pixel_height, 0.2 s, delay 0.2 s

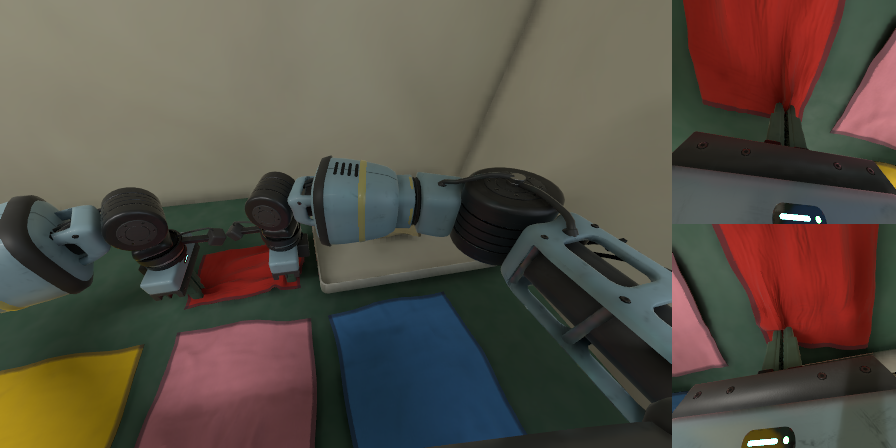R -99 433 275, -1 100 0, -16 0 99, 2. L -289 433 236, 0 100 0, 18 0 -98, 3. Base. Head -5 45. Camera 447, 0 71 71, 100 0 0

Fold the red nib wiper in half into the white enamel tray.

R290274012500500500498 L197291012500500500497
